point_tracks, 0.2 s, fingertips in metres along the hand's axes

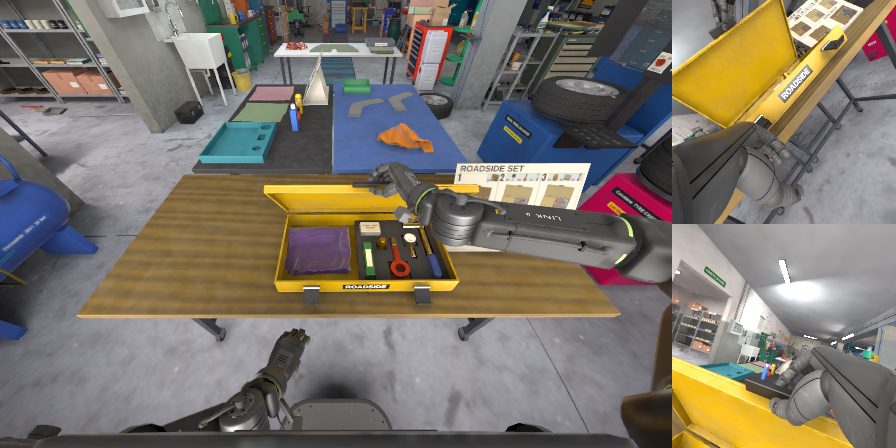R 86 -92 518, -58 8 81, 0 -100 9, 9, tips 13 28 104, 17 49 105, 4 50 105, -10 50 102, -23 54 91. L -86 316 555, 10 43 90, -32 87 -38, 34, tips 13 -16 105, 18 -63 105, 3 -63 105, -11 -63 102, -23 -65 92. Base. Head 0 48. Camera 1421, 0 -67 -74
0: (417.9, 169.3, 0.420)
1: (372.5, 189.5, 0.516)
2: (372.3, 177.3, 0.519)
3 thumb: (0.013, 0.028, 0.104)
4 index: (0.017, 0.049, 0.105)
5 middle: (0.004, 0.050, 0.105)
6 ring: (-0.010, 0.050, 0.102)
7 little: (-0.023, 0.054, 0.091)
10: (286.0, 355.7, 0.447)
11: (296.0, 362.8, 0.544)
12: (304.3, 339.1, 0.565)
13 thumb: (0.013, -0.016, 0.105)
14 index: (0.018, -0.063, 0.105)
15 middle: (0.003, -0.063, 0.105)
16 ring: (-0.011, -0.063, 0.102)
17 little: (-0.023, -0.065, 0.092)
base: (0.000, 0.000, 0.000)
head: (-0.001, 0.830)

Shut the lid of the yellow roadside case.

0: (418.7, 208.2, 0.417)
1: (372.8, 218.2, 0.515)
2: (372.7, 205.2, 0.515)
4 index: (0.017, 0.050, 0.105)
5 middle: (0.004, 0.051, 0.105)
6 ring: (-0.010, 0.052, 0.102)
7 little: (-0.023, 0.055, 0.091)
10: (286.0, 355.9, 0.447)
11: (296.0, 362.9, 0.544)
12: (304.3, 339.2, 0.565)
14 index: (0.018, -0.064, 0.105)
17 little: (-0.023, -0.064, 0.092)
